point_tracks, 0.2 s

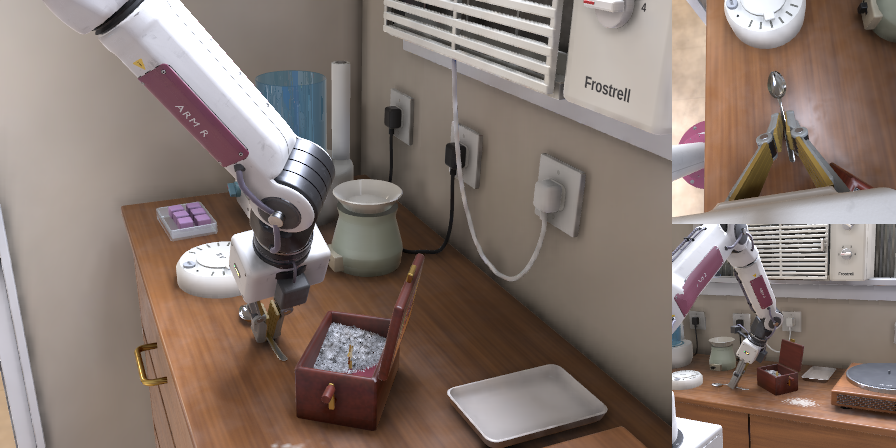R -88 129 977, -16 60 78, 90 -24 37, 6. Camera 527, 0 -92 -40
0: (275.3, 272.5, 0.883)
1: (255.9, 328.1, 0.972)
2: (275.3, 322.1, 0.982)

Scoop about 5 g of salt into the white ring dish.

0: (275.2, 272.5, 0.883)
1: (256.9, 327.8, 0.973)
2: (274.2, 322.5, 0.981)
